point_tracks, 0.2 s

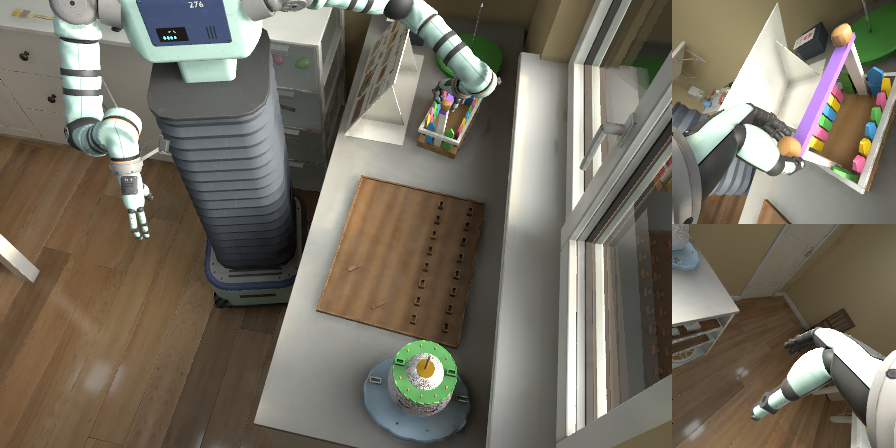R -419 -17 1243, 3 52 85, 5 85 -52, 81, tips 13 -10 103, 18 89 104, 3 90 105. L 316 -343 1606, 3 52 85, 59 68 -44, 33, tips 13 -16 105, 18 -62 106, 3 -62 105. Base. Camera 1405, -3 -52 -85
0: (127.5, 183.8, 1.140)
1: (148.9, 196.3, 1.269)
2: (143.0, 234.8, 1.216)
3: (0.013, -0.010, 0.103)
4: (0.018, 0.089, 0.104)
5: (0.003, 0.090, 0.105)
10: (451.7, 71.6, 1.503)
11: (451.8, 108.6, 1.594)
12: (439.2, 97.7, 1.617)
13: (0.013, -0.016, 0.105)
14: (0.018, -0.062, 0.106)
15: (0.003, -0.062, 0.105)
base: (0.000, 0.000, 0.000)

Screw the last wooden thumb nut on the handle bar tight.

0: (127.4, 183.7, 1.140)
1: (148.8, 196.3, 1.269)
2: (142.9, 234.7, 1.216)
10: (451.8, 71.2, 1.503)
11: (454.7, 106.2, 1.598)
12: (436.4, 99.3, 1.613)
13: (0.014, -0.014, 0.105)
14: (0.017, -0.063, 0.106)
15: (0.003, -0.064, 0.105)
